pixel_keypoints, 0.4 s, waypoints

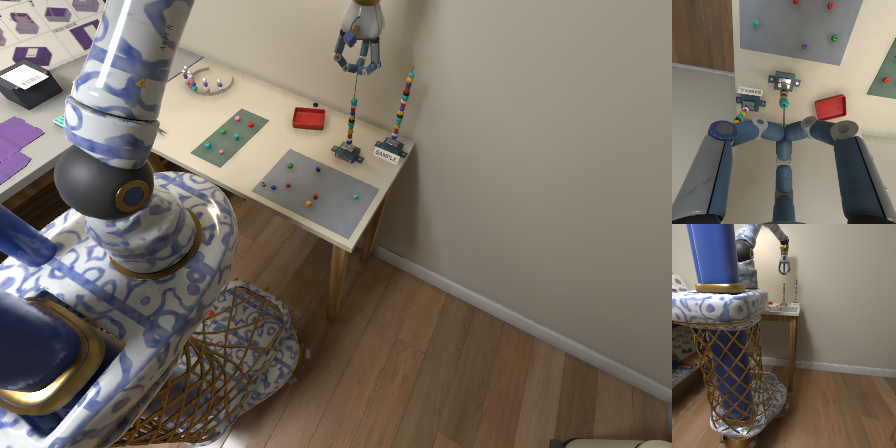R 50 -355 745, -5 54 84, -64 -66 39, 2, tips 0 -9 133, 8 5 133, -8 5 133. Base. Camera 1479, 6 -54 -84

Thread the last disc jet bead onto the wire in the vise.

R526172476526266474514253484t500489501i508504500m493505500 B500500500
